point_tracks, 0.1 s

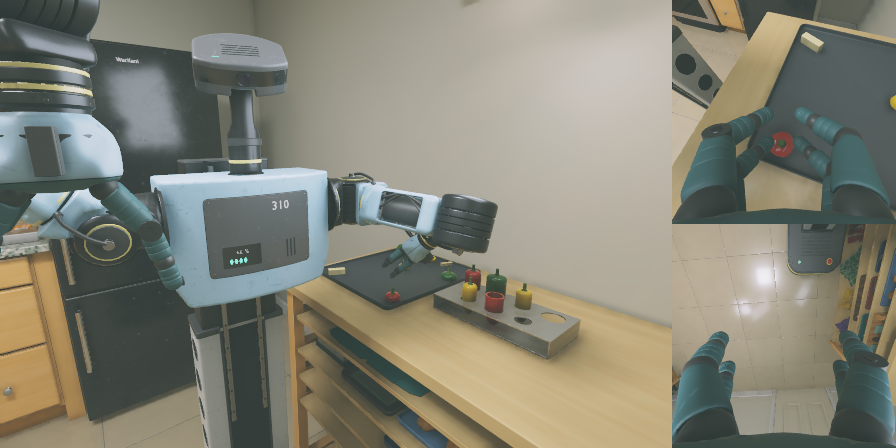R -207 49 284, 1 97 23, 84 -14 52, 112, tips 19 -66 131, 19 66 131, -19 66 131, -19 -66 131. L 165 127 1021, -56 60 58, 59 -20 78, 21, tips 19 19 132, 19 -18 131, -19 -19 131, -19 18 132. Base. Camera 1330, -1 -97 -23
0: (50.2, 131.3, 0.256)
1: (-32.0, 304.5, 0.250)
2: (168.7, 267.2, 0.318)
3: (0.019, -0.066, 0.131)
4: (0.019, 0.066, 0.131)
5: (-0.019, 0.066, 0.131)
6: (-0.019, -0.066, 0.131)
10: (420.1, 243.4, 0.952)
11: (394.6, 264.4, 1.037)
12: (388.1, 268.4, 1.006)
13: (0.019, 0.019, 0.132)
14: (0.019, -0.018, 0.131)
15: (-0.019, -0.019, 0.131)
16: (-0.019, 0.018, 0.132)
base: (0.000, 0.000, 0.000)

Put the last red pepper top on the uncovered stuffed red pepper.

0: (49.9, 131.3, 0.256)
1: (-32.4, 304.4, 0.250)
2: (168.4, 267.2, 0.318)
10: (419.5, 244.1, 0.954)
11: (394.1, 264.9, 1.039)
12: (387.5, 269.1, 1.006)
13: (0.019, 0.019, 0.131)
14: (0.019, -0.019, 0.131)
15: (-0.019, -0.018, 0.132)
